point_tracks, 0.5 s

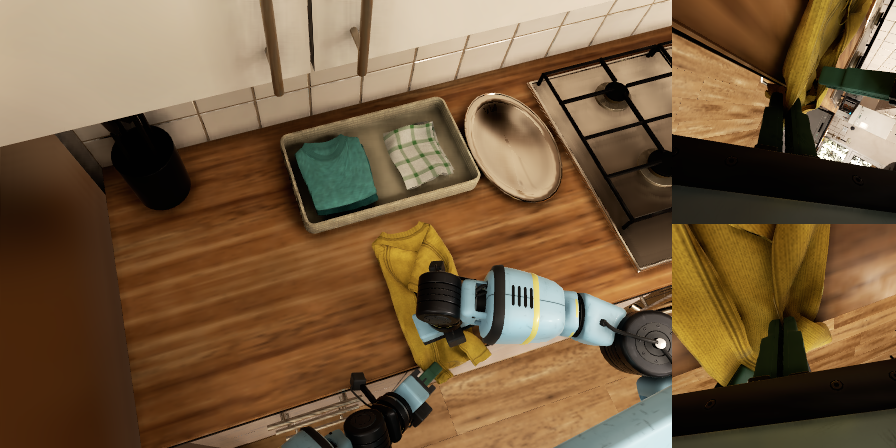R 227 212 1008, 30 45 84, 91 -39 -12, 2. L 185 281 997, 64 -33 69, 36 -67 -65, 5. Base. Camera 1944, 1 -42 -91
0: (444.7, 314.0, 0.907)
1: (447.0, 334.9, 1.009)
2: (457.7, 330.7, 1.007)
10: (397.0, 406.4, 0.914)
11: (435.1, 367.1, 0.989)
12: (428.9, 373.4, 1.005)
base: (0.000, 0.000, 0.000)

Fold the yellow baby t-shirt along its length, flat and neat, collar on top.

0: (437.6, 317.2, 0.916)
1: (437.4, 339.2, 1.020)
2: (458.3, 330.7, 1.013)
10: (397.0, 406.4, 0.914)
11: (434.7, 367.4, 0.990)
12: (429.1, 373.1, 1.004)
